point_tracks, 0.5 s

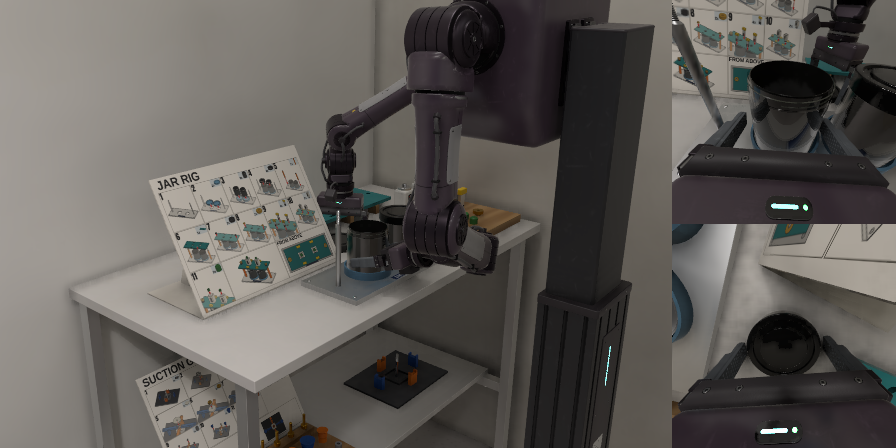R 11 40 1876, 0 95 33, -98 -6 18, 110. L 82 71 1666, -73 9 68, 65 -25 72, 106. Base. Camera 653, 0 -94 -33
0: (339.4, 193.8, 1.837)
1: (364.6, 240.5, 1.865)
2: (314.4, 237.2, 1.888)
10: (413.6, 251.1, 1.584)
11: (387.8, 246.8, 1.711)
12: (353.7, 262.4, 1.620)
base: (0.000, 0.000, 0.000)

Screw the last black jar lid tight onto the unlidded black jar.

0: (339.7, 194.8, 1.837)
1: (359.9, 241.3, 1.867)
2: (319.4, 238.5, 1.886)
10: (407.5, 249.9, 1.594)
11: (378.9, 247.3, 1.712)
12: (351.8, 259.5, 1.640)
